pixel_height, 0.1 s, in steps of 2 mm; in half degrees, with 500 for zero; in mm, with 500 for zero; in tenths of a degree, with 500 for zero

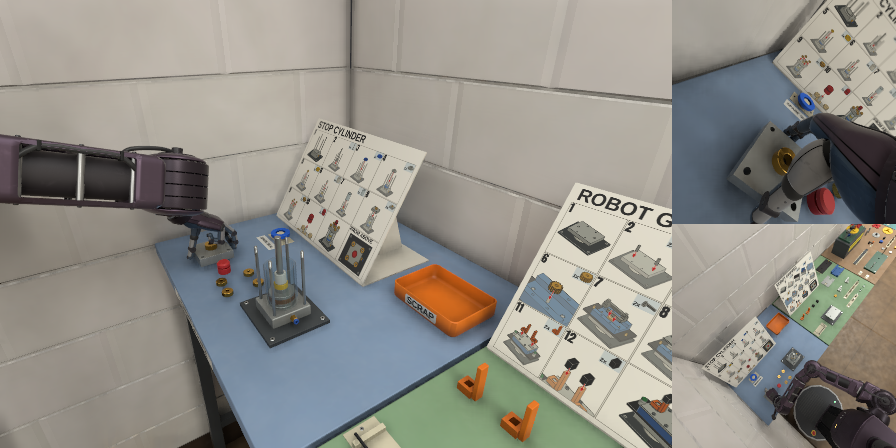R -295 457 812, 0 100 0, 84 0 55, 81, tips 12 -12 103, 20 90 104, 6 89 105, -8 34 52, -18 33 47. Base. Camera 1328, 0 44 90, 100 1 0

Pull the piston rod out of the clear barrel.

R211248435t500501500i500500500m500501500r500500503l501500502 B500500500
